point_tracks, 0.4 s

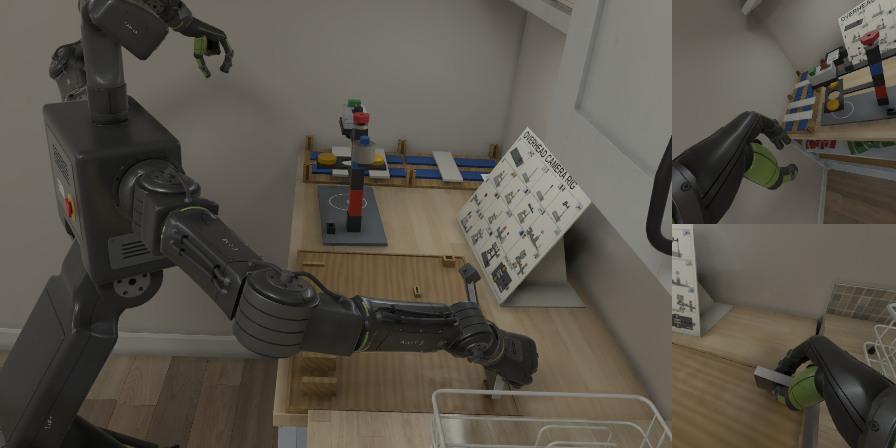R 278 237 1113, -6 48 88, 100 6 3, 11, tips 15 29 124, 23 55 125, 6 54 125, -10 41 62, -21 39 58. L -294 -377 1599, 7 83 56, -80 38 -46, 31, tips 15 -24 124, 23 -70 125, 6 -69 125, -10 -40 66, -21 -39 59. Base. Camera 1667, 5 -89 -46
0: (519.6, 339.4, 1.008)
1: (489.3, 361.6, 1.113)
2: (507.1, 362.5, 1.114)
3: (0.015, 0.029, 0.124)
4: (0.023, 0.055, 0.125)
5: (0.006, 0.054, 0.125)
6: (-0.010, 0.041, 0.062)
7: (-0.021, 0.039, 0.058)
10: (205.9, 19.5, 1.532)
11: (205.5, 71.5, 1.587)
12: (223.9, 65.9, 1.611)
13: (0.015, -0.024, 0.124)
14: (0.023, -0.070, 0.125)
15: (0.006, -0.069, 0.125)
16: (-0.010, -0.040, 0.066)
17: (-0.021, -0.039, 0.059)
base: (0.000, 0.000, 0.000)

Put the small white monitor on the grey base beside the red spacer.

0: (522.9, 324.5, 0.997)
1: (494.8, 348.5, 1.102)
2: (506.5, 349.2, 1.103)
3: (0.017, 0.056, 0.114)
4: (0.021, 0.041, 0.119)
5: (0.005, 0.041, 0.118)
6: (-0.010, 0.041, 0.059)
7: (-0.020, 0.039, 0.055)
10: (206.6, 19.6, 1.532)
11: (206.2, 71.6, 1.587)
12: (224.5, 66.0, 1.611)
14: (0.023, -0.071, 0.125)
15: (0.006, -0.070, 0.125)
16: (-0.010, -0.040, 0.065)
